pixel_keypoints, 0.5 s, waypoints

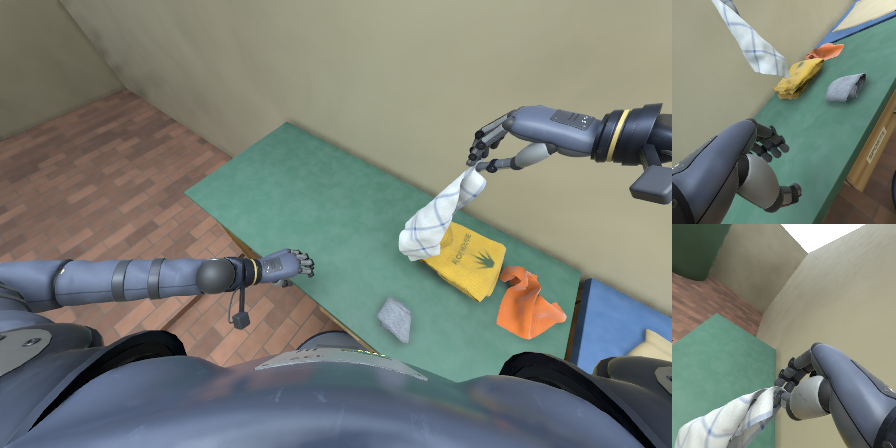R 252 -106 392, -26 26 93, -64 -76 4, 0, tips 16 42 123, 21 57 125, 4 56 124, -12 52 122, -28 54 109. L -101 149 617, 23 42 88, -88 47 1, 45, tips 15 -17 124, 21 -77 125, 4 -77 126, -13 -77 122, -28 -79 109. Base. Head 3 58. Camera 1528, 0 -53 -85

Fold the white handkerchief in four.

R711331508639411508631398511t500509497i500493497m500499499r500500500l500500500 L443555493452584491475563494t500500500i500500500m500500500r500500500l500500500 E499500
